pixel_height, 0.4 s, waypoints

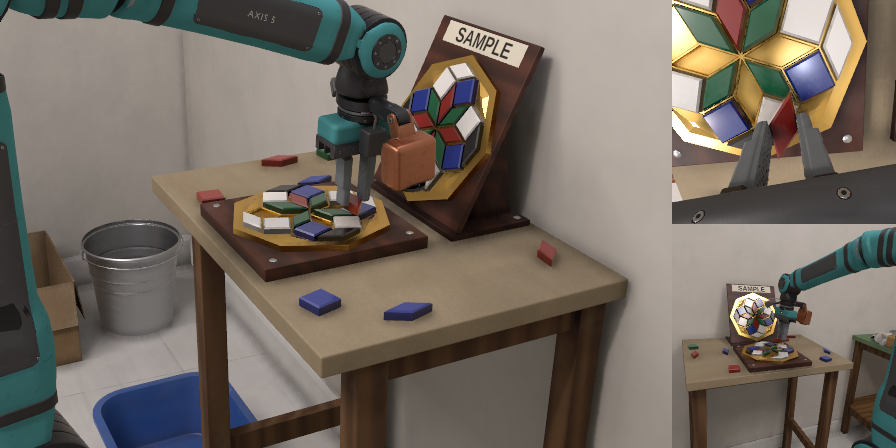R 32 501 1265, -6 100 8, 83 0 56, 25. Camera 579, 1 40 92, 100 -1 0

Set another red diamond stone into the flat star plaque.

R322197068500468501476
